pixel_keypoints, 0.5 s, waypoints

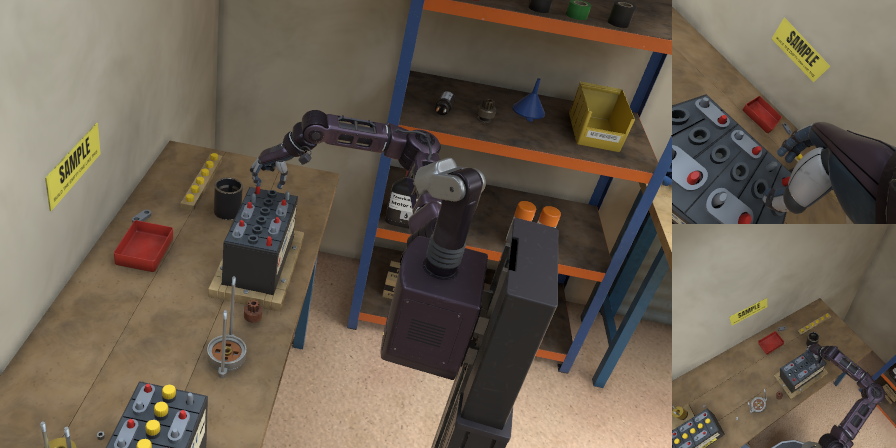R -169 -104 1768, -13 79 60, -98 -18 2, 42, tips 12 12 104, 20 66 105, 5 67 105, -9 34 55, -18 33 50. Base. Camera 2011, 13 -79 -59

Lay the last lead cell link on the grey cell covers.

R436377501446441500419433501t500499500i500500500m500500500r500500499l500500499 B489379632
